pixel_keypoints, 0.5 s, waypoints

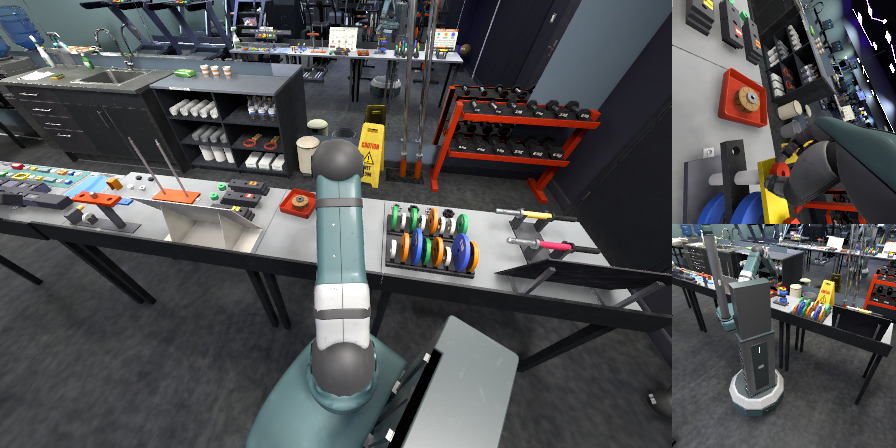R -9 -122 1037, 29 56 78, -42 -65 63, 9, tips 19 30 123, 19 64 125, 6 45 63. Base. Head -52 46. Camera 1641, 0 -69 -72

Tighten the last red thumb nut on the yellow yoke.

R489425500500460496496451505t498490500i499511500m500498506
